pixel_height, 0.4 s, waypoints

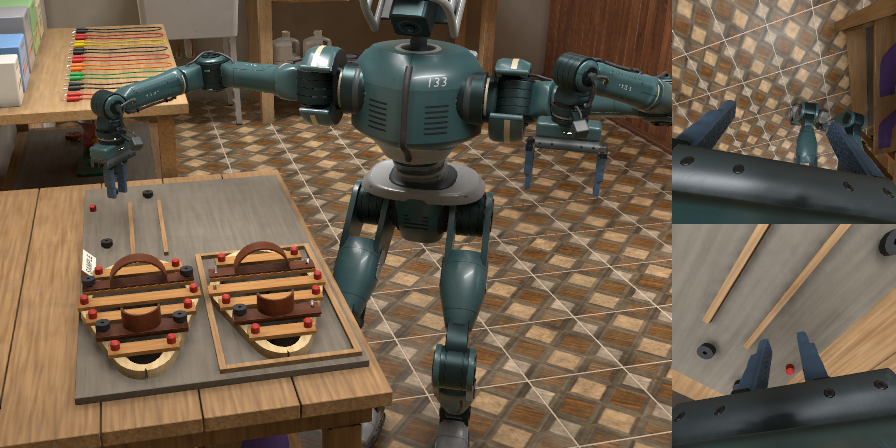R -514 769 1918, 0 100 0, -40 0 -92, 32. L 415 581 1483, 0 100 0, -96 0 28, 110. Base. Camera 855, 0 41 91, 100 0 0

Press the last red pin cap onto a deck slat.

R090189070500508501500 L561184274 B500500500
